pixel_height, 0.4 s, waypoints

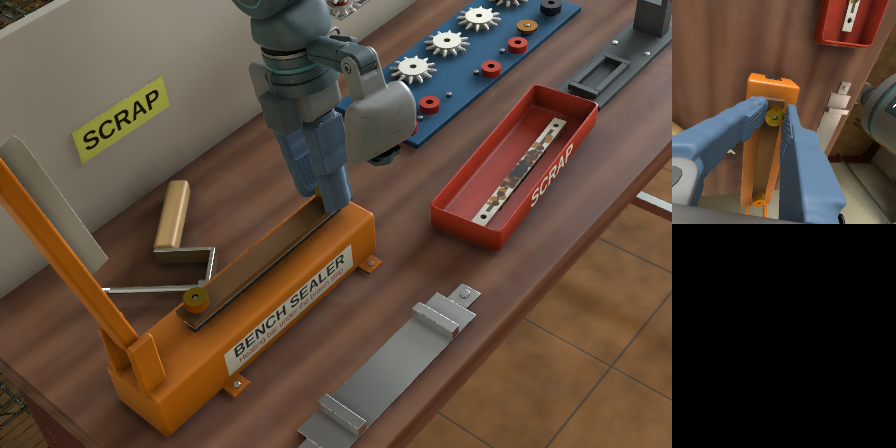R -54 648 713, 13 98 -14, 67 -19 -72, 22. Base. Camera 740, -6 69 72, 100 8 0

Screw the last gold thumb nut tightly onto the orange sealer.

R333194092500498500516 B500500500
